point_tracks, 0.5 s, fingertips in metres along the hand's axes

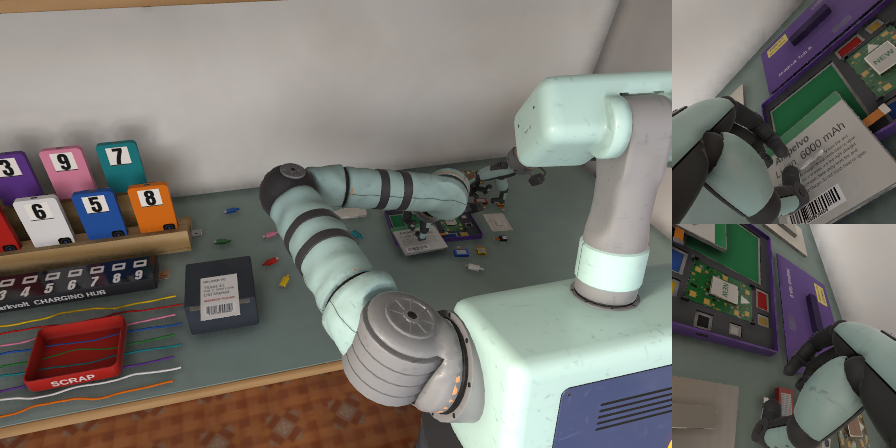R 356 -55 1115, 0 78 62, -90 -27 34, 16, tips 14 19 91, 14 59 92, 5 37 62. L 169 22 1008, -1 77 64, 37 59 -72, 4, tips 14 -27 90, 15 -52 92, 5 -36 62. Base. Camera 683, 1 -77 -63
0: (493.9, 156.3, 1.041)
1: (490.8, 201.9, 1.109)
2: (475.5, 198.1, 1.122)
3 thumb: (0.014, 0.019, 0.091)
4 index: (0.014, 0.059, 0.092)
5 middle: (0.005, 0.037, 0.062)
10: (420.1, 187.7, 0.932)
11: (415.8, 236.4, 1.000)
12: (410.4, 229.7, 1.017)
13 thumb: (0.014, -0.027, 0.090)
14 index: (0.015, -0.052, 0.092)
15 middle: (0.005, -0.036, 0.062)
base: (0.000, 0.000, 0.000)

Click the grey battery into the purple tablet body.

0: (506.2, 152.3, 1.057)
1: (502.0, 195.7, 1.131)
2: (486.8, 195.1, 1.133)
10: (420.0, 187.7, 0.932)
11: (415.7, 236.5, 1.000)
12: (410.3, 229.7, 1.017)
13 thumb: (0.014, -0.028, 0.090)
